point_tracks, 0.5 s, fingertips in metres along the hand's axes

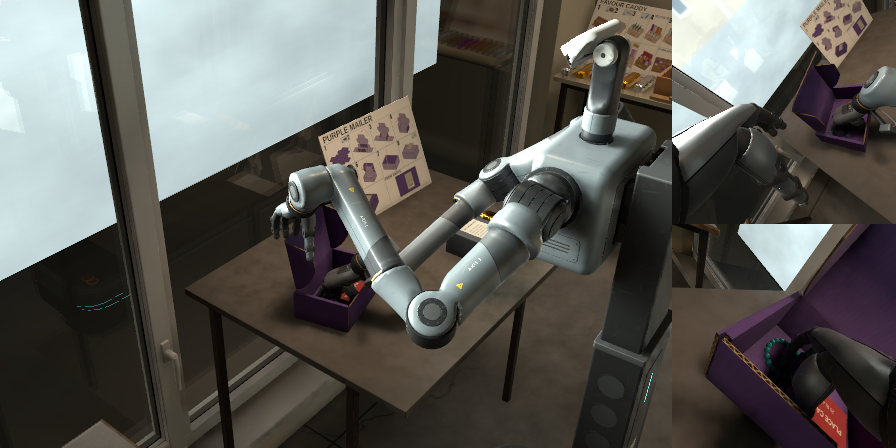R 3 219 2041, -1 85 53, -97 -14 22, 12, tips 17 27 108, 26 65 109, 6 45 69, -13 40 63. L -79 42 1729, 1 86 51, 43 46 -78, 93, tips 16 8 123, 29 -102 125, 6 -101 125, -17 -101 121. Camera 1263, 0 -85 -53
0: (336.5, 269.3, 1.978)
1: (342.0, 308.1, 2.038)
2: (330.2, 306.1, 2.045)
3 thumb: (0.017, 0.027, 0.108)
4 index: (0.026, 0.065, 0.109)
5 middle: (0.006, 0.045, 0.069)
6 ring: (-0.013, 0.040, 0.063)
10: (297.3, 194.1, 1.667)
11: (309.5, 254.5, 1.685)
12: (289.4, 229.9, 1.773)
13 thumb: (0.016, 0.008, 0.123)
14 index: (0.029, -0.102, 0.125)
15 middle: (0.006, -0.101, 0.125)
16 ring: (-0.017, -0.101, 0.121)

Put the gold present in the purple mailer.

0: (338.1, 248.8, 1.943)
1: (343.5, 288.9, 2.003)
2: (331.8, 286.9, 2.010)
3 thumb: (0.018, 0.027, 0.108)
4 index: (0.026, 0.066, 0.109)
5 middle: (0.006, 0.043, 0.074)
6 ring: (-0.013, 0.041, 0.067)
10: (297.3, 194.1, 1.667)
11: (309.5, 254.5, 1.685)
12: (289.5, 229.9, 1.773)
13 thumb: (0.017, 0.008, 0.124)
15 middle: (0.006, -0.102, 0.125)
16 ring: (-0.018, -0.102, 0.121)
